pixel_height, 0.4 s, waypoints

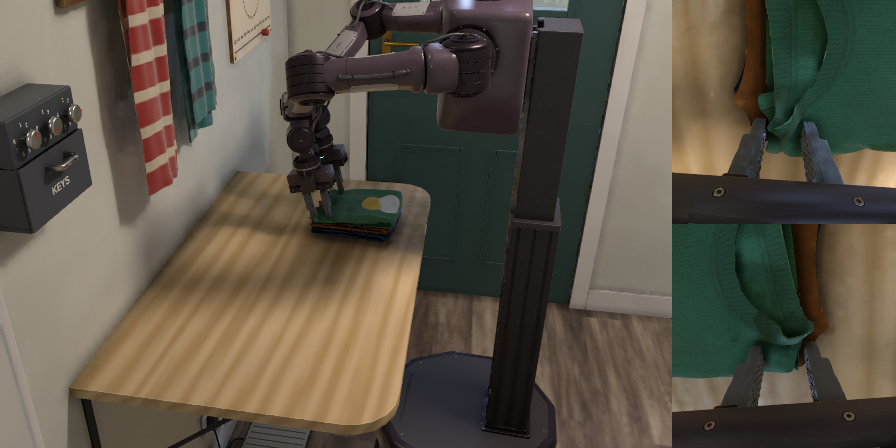R -11 804 1694, 23 97 -5, -94 24 24, 35. L -41 804 1557, 23 97 -6, 94 -23 -24, 30. Base. Camera 861, 0 47 88, 100 0 0

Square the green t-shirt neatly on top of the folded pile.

R334190056498500493494 L321213056498500493494
